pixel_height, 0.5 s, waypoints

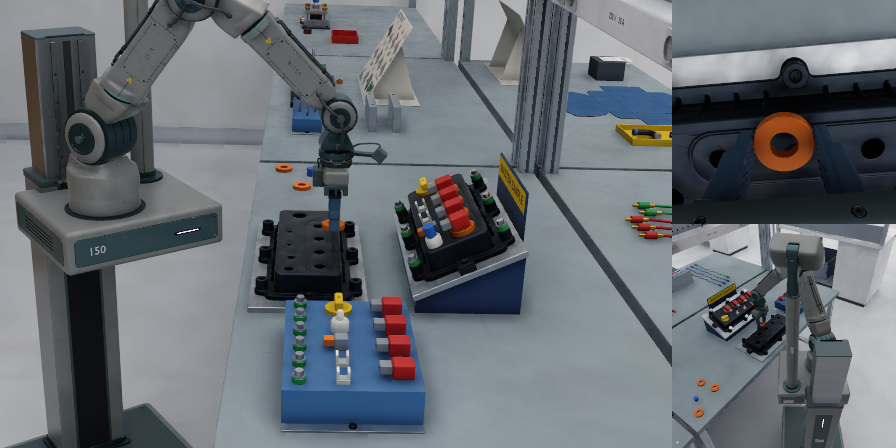R 17 683 1793, 0 100 0, 3 0 -100, 44. Base. Camera 780, 1 36 93, 100 -3 0

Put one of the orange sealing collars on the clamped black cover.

R322243095500501501496 B500500500
